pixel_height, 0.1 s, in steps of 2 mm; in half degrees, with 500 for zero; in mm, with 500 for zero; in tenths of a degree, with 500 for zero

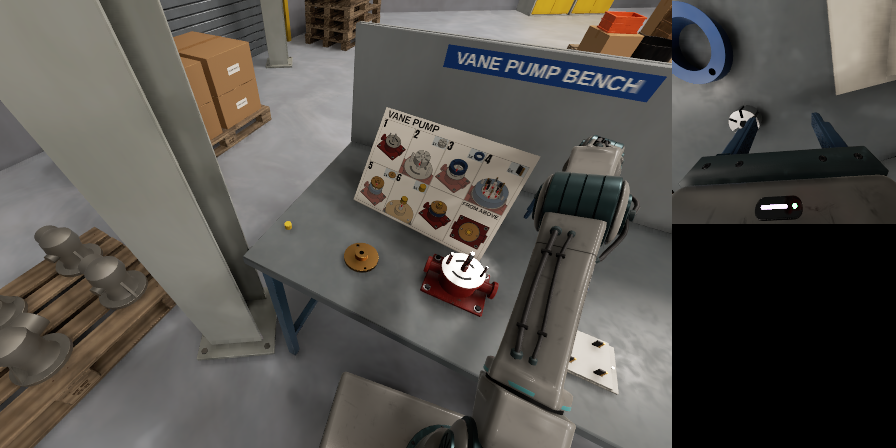R 586 590 550, 0 100 0, -67 0 74, 78. Base. Camera 1515, 0 74 68, 100 0 0

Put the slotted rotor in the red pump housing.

R552225462500499500500 B500500500
